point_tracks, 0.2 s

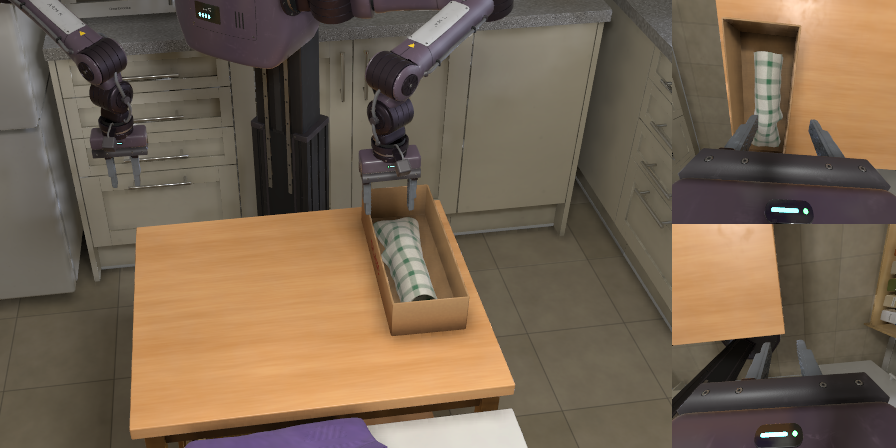R -445 -93 1954, 0 80 61, -99 8 -10, 36. L 103 -37 1787, 2 79 61, -99 10 -9, 73. Base. Camera 1265, 0 -79 -61
0: (116.8, 130.6, 1.881)
1: (138.4, 178.1, 1.956)
2: (111.6, 180.1, 1.951)
10: (388.8, 152.1, 1.713)
11: (364.4, 206.3, 1.782)
12: (411.6, 201.4, 1.791)
base: (0.000, 0.000, 0.000)

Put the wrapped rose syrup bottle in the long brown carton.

done
